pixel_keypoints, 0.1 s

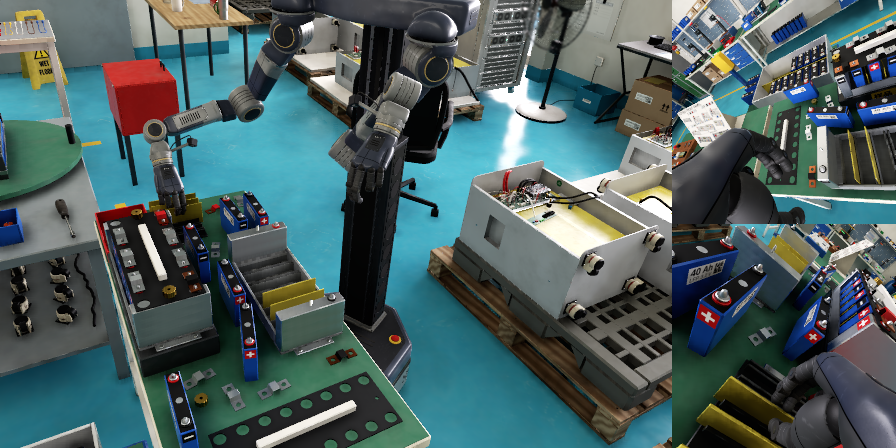R -480 -46 1640, -5 83 56, 47 51 -72, 13, tips 15 33 124, 24 61 126, 6 61 125, -10 41 66, -21 39 60. L 61 -73 1219, -5 83 55, 53 -44 72, 40, tips 15 -19 124, 24 -74 126, 6 -74 125, -10 -40 66, -21 -39 59. Base. Camera 962, 6 -83 -55

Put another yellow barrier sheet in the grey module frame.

R338425500341473498344479502t500504500i500495500m500496500r500500500l500500500 L530378500533441502518459498t500500500i500500499m500500501r500500500l500500500 B500500500
